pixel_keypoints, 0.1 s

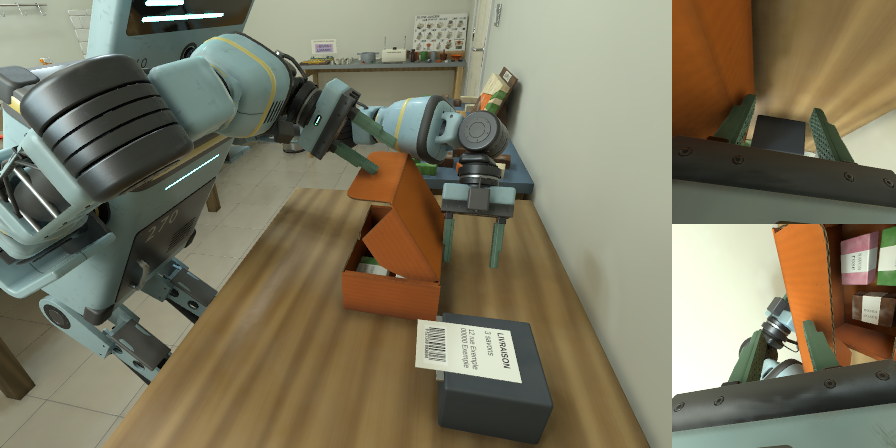R 68 -111 577, 84 55 3, -46 67 58, 44. L 226 57 616, -12 99 -2, 95 11 -28, 63. Base. Camera 438, -5 -86 -51

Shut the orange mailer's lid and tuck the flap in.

R460330497524392529516408489 L640444500660554499605544501
